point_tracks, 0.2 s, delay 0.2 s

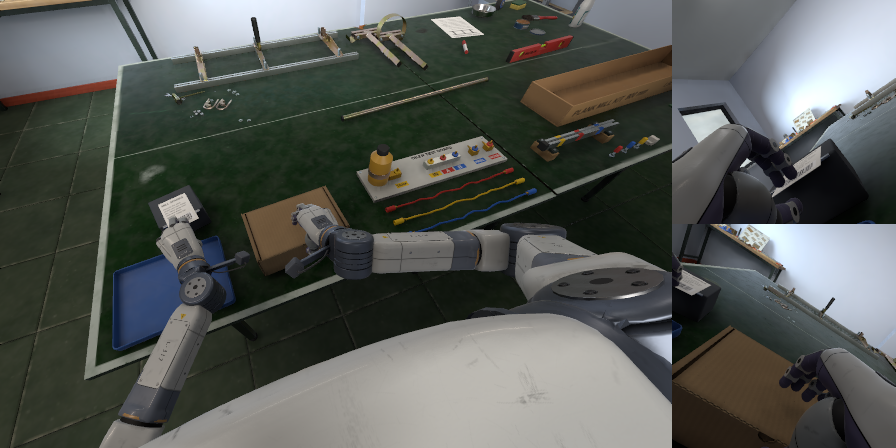R -80 28 661, -28 33 90, -41 -89 20, 67, tips 15 8 124, 21 87 125, 4 93 125, -12 86 121, -27 88 109. L -389 21 699, -45 -14 88, 38 87 33, 18, tips 15 -31 124, 24 -64 125, 6 -64 125, -10 -40 65, -21 -39 59. Base. Camera 1425, 0 -57 -82
0: (312.7, 217.4, 0.553)
1: (309.3, 250.3, 0.652)
2: (295.9, 218.8, 0.669)
3: (0.015, 0.008, 0.124)
4: (0.021, 0.087, 0.125)
5: (0.004, 0.093, 0.125)
6: (-0.012, 0.086, 0.121)
7: (-0.027, 0.088, 0.109)
10: (183.9, 239.8, 0.593)
11: (190.4, 237.0, 0.706)
12: (182.3, 224.6, 0.693)
13: (0.015, -0.031, 0.124)
14: (0.024, -0.064, 0.125)
15: (0.006, -0.064, 0.125)
16: (-0.010, -0.040, 0.065)
17: (-0.021, -0.039, 0.059)
base: (0.000, 0.000, 0.000)

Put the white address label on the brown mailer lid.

0: (324.0, 192.6, 0.566)
1: (311.2, 224.3, 0.662)
2: (298.6, 204.9, 0.667)
3: (0.015, 0.019, 0.124)
4: (0.021, 0.073, 0.125)
5: (0.004, 0.071, 0.125)
6: (-0.012, 0.072, 0.121)
7: (-0.027, 0.075, 0.110)
10: (184.0, 239.6, 0.594)
11: (190.3, 237.6, 0.707)
12: (181.3, 224.0, 0.693)
13: (0.015, -0.029, 0.125)
14: (0.024, -0.066, 0.125)
15: (0.006, -0.066, 0.125)
16: (-0.010, -0.040, 0.066)
17: (-0.021, -0.039, 0.060)
